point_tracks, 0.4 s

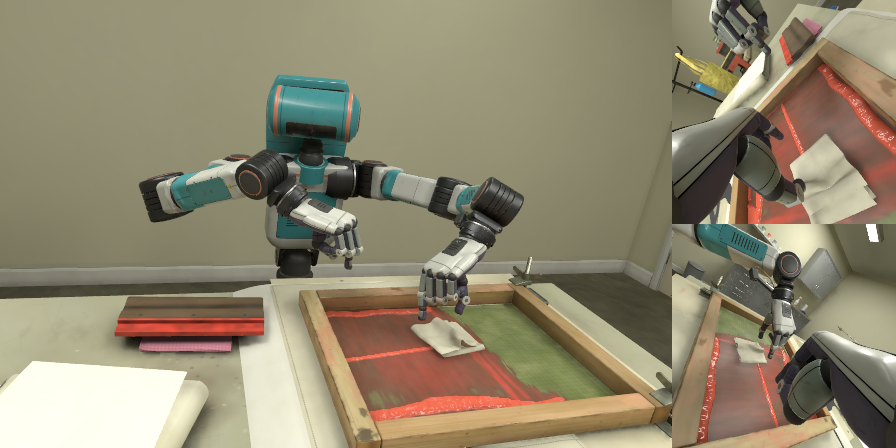R 19 74 892, 24 94 23, 92 -15 -36, 0, tips 21 45 80, 18 50 119, 6 37 87, -9 31 78, -20 32 71. L 192 157 902, 1 99 16, 90 -8 43, 39, tips 15 -10 122, 15 -91 122, 6 -37 87, -8 -32 78, -19 -32 71. Camera 504, 10 -94 -34
0: (329.0, 200.3, 0.865)
1: (340.3, 264.7, 0.896)
2: (350.7, 263.3, 0.889)
3: (0.021, 0.045, 0.080)
4: (0.018, 0.050, 0.119)
5: (0.006, 0.037, 0.087)
6: (-0.009, 0.031, 0.078)
7: (-0.020, 0.032, 0.071)
10: (442.6, 244.6, 0.882)
11: (454.0, 306.8, 0.914)
12: (427.7, 311.9, 0.889)
13: (0.015, -0.010, 0.122)
14: (0.015, -0.091, 0.122)
15: (0.006, -0.037, 0.087)
16: (-0.008, -0.032, 0.078)
17: (-0.019, -0.032, 0.071)

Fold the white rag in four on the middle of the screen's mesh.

0: (328.7, 200.5, 0.864)
1: (340.0, 264.8, 0.896)
2: (350.4, 263.5, 0.889)
4: (0.017, 0.049, 0.119)
5: (0.006, 0.036, 0.087)
10: (435.6, 251.8, 0.891)
11: (444.9, 313.7, 0.920)
12: (424.8, 317.9, 0.901)
13: (0.015, -0.018, 0.122)
14: (0.015, -0.076, 0.123)
15: (0.007, -0.037, 0.087)
17: (-0.018, -0.032, 0.071)
